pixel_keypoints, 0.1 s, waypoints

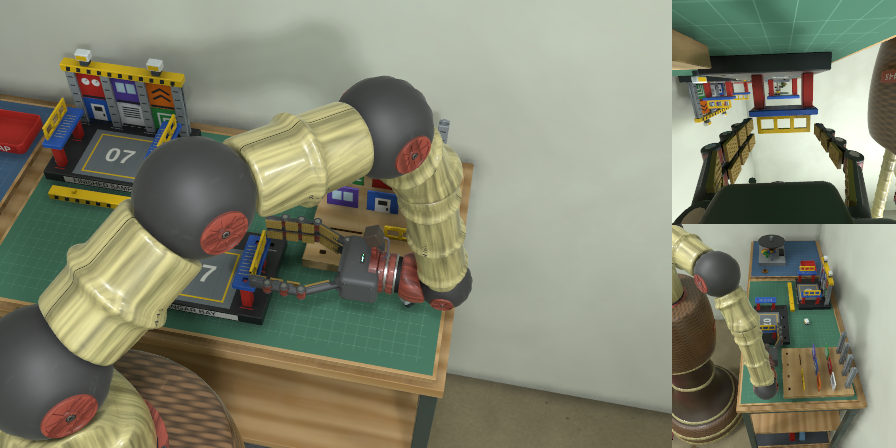R -107 46 1235, -98 -15 12, -19 75 -63, 95. Base. Camera 1094, 1 -65 -76

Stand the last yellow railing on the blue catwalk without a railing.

R506561499440501500421587499 B501500500
